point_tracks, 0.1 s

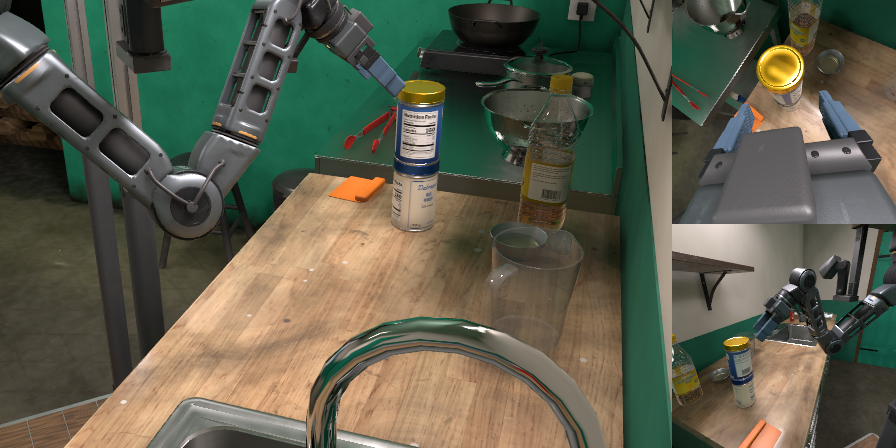R 74 -240 1285, 64 52 57, 38 42 -82, 94. Camera 645, 2 -89 -45
0: (333.1, 27.8, 1.217)
1: (365.5, 67.2, 1.332)
2: (395.4, 86.0, 1.238)

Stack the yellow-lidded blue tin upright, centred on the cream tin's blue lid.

0: (317.4, 21.5, 1.203)
1: (351.4, 62.1, 1.318)
2: (380.5, 80.8, 1.224)
